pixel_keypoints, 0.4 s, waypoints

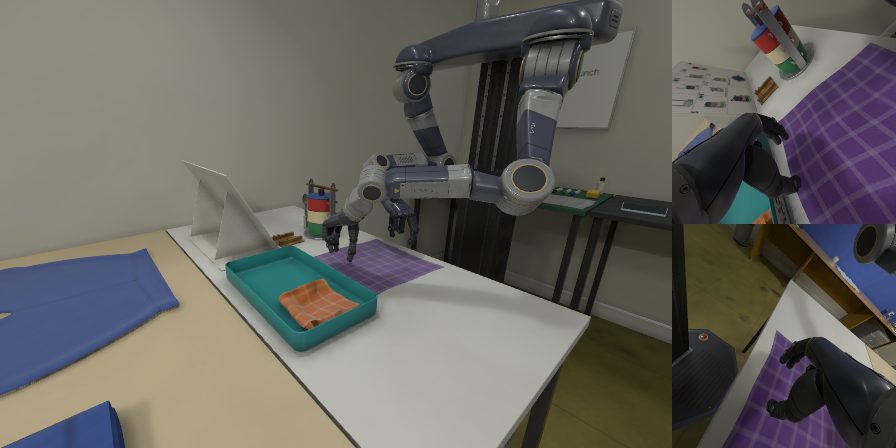R 204 40 964, 0 95 31, 58 26 -78, 59, tips 15 10 124, 23 84 125, 6 84 125, -10 40 66, -22 39 59. L 16 77 852, -7 96 27, 58 26 -77, 58, tips 15 -10 124, 24 -83 125, 6 -84 125, -10 -40 66, -21 -39 59. Base. Camera 399, 0 -95 -32

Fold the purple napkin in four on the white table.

R566466503556516499572526507t500500500m500500500r500500500l500500500 L508481502512550506498537498t500501500i500500500m500499499r500500500l500500500 B500500500
